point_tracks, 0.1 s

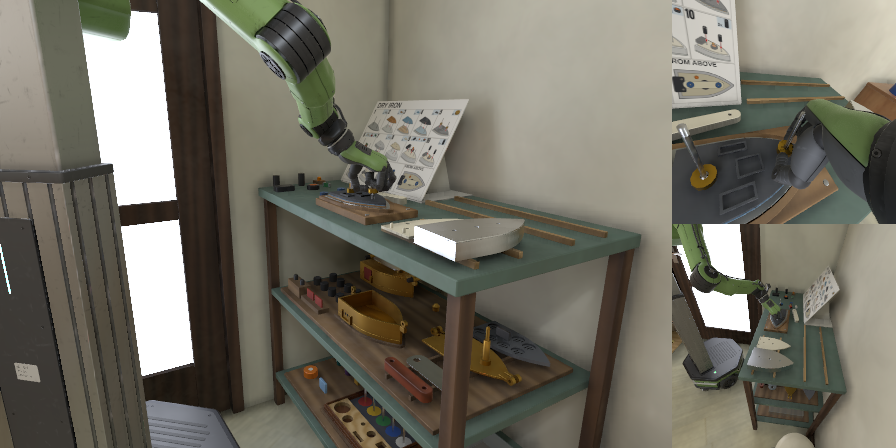R 89 -72 1039, 12 85 52, 98 -1 -21, 10, tips 18 29 106, 18 63 108, 6 45 65, -10 42 58. Base. Camera 1050, -1 -97 -26
0: (368.9, 144.9, 0.977)
1: (366.5, 192.7, 1.042)
2: (379.0, 192.4, 1.036)
3: (0.018, 0.029, 0.106)
4: (0.018, 0.063, 0.108)
5: (0.006, 0.045, 0.065)
6: (-0.010, 0.042, 0.058)
base: (0.000, 0.000, 0.000)

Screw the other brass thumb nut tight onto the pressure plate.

0: (368.7, 145.2, 0.978)
1: (367.0, 193.0, 1.042)
2: (378.3, 192.7, 1.037)
3: (0.018, 0.030, 0.105)
4: (0.018, 0.061, 0.107)
